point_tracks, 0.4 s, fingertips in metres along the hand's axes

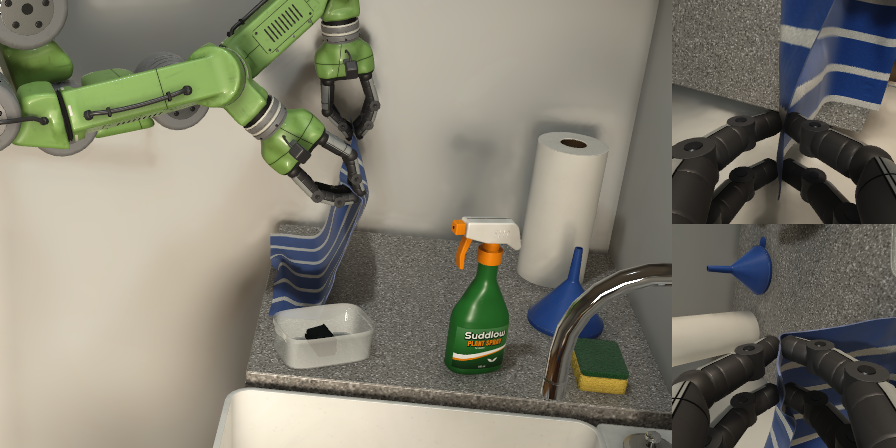R 18 -50 1561, 70 58 43, -66 74 8, 0, tips 19 -9 148, 18 5 147, -18 4 148, -18 -10 148. L 25 -157 1774, 11 89 45, -99 16 -6, 0, tips 18 6 148, 18 -9 147, -18 -10 148, -18 4 148. Camera 772, 9 -91 -40
0: (287.2, 136.4, 1.509)
1: (352.2, 182.5, 1.560)
2: (342.9, 193.0, 1.562)
3 thumb: (0.019, -0.009, 0.148)
4 index: (0.018, 0.005, 0.147)
5 middle: (-0.018, 0.004, 0.148)
6 ring: (-0.018, -0.010, 0.148)
10: (342.6, 54.9, 1.720)
11: (344.4, 126.7, 1.773)
12: (356.6, 124.8, 1.775)
13 thumb: (0.018, 0.006, 0.148)
14 index: (0.018, -0.009, 0.147)
15 middle: (-0.018, -0.010, 0.148)
16 ring: (-0.018, 0.004, 0.148)

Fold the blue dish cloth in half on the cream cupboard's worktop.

0: (285.7, 196.4, 1.548)
1: (358.8, 228.0, 1.588)
2: (351.7, 239.6, 1.591)
3 thumb: (0.018, 0.020, 0.132)
4 index: (0.018, -0.032, 0.123)
5 middle: (-0.018, -0.033, 0.122)
6 ring: (-0.018, 0.026, 0.124)
10: (369.3, 102.5, 1.757)
11: (357.3, 172.1, 1.803)
12: (369.3, 172.3, 1.806)
13 thumb: (0.018, -0.021, 0.132)
14 index: (0.018, 0.027, 0.124)
15 middle: (-0.018, 0.025, 0.125)
16 ring: (-0.018, -0.032, 0.122)
